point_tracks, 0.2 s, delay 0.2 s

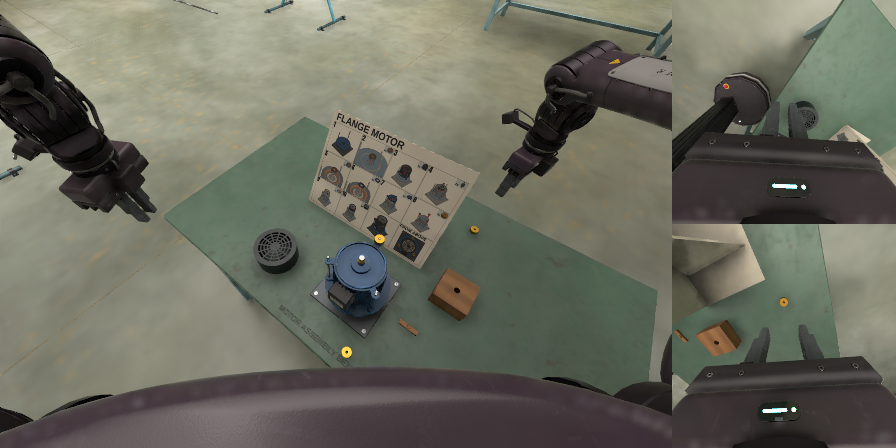R 430 -93 662, 0 58 82, 81 -48 34, 41. L -360 -23 498, 0 56 83, 17 -81 56, 12. Base. Camera 1479, 0 -57 -82
0: (536.8, 146.9, 0.564)
1: (499.4, 191.2, 0.652)
2: (514.0, 180.6, 0.673)
10: (95.8, 162.6, 0.399)
11: (148.4, 204.0, 0.507)
12: (138.7, 217.4, 0.489)
base: (0.000, 0.000, 0.000)

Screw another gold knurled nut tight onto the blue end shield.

0: (513.1, 179.2, 0.644)
1: (482.8, 214.8, 0.732)
2: (495.8, 204.3, 0.753)
10: (95.7, 162.7, 0.399)
11: (148.3, 204.1, 0.507)
12: (138.6, 217.5, 0.489)
